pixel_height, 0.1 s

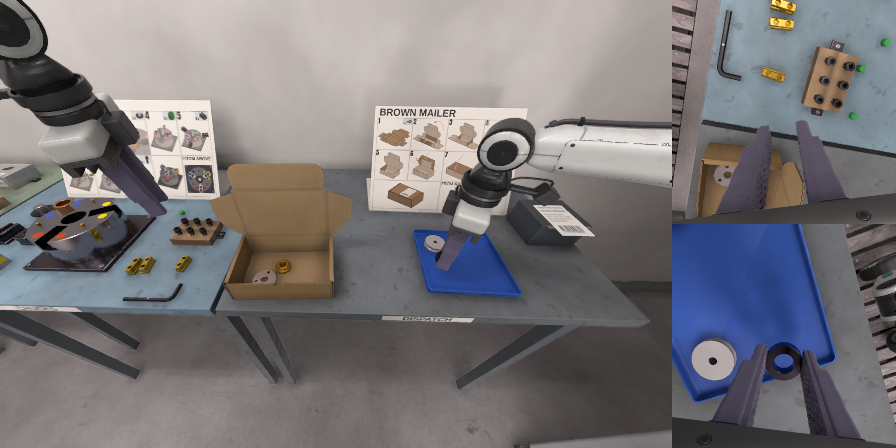R 245 396 314, 0 100 0, -50 0 -86, 35. L -335 257 332, -1 99 17, -36 -16 92, 26. Base. Head -5 43. Camera 456, 0 68 73, 100 0 0

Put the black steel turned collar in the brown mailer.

R436245097500525500483 L156202200 B500500500
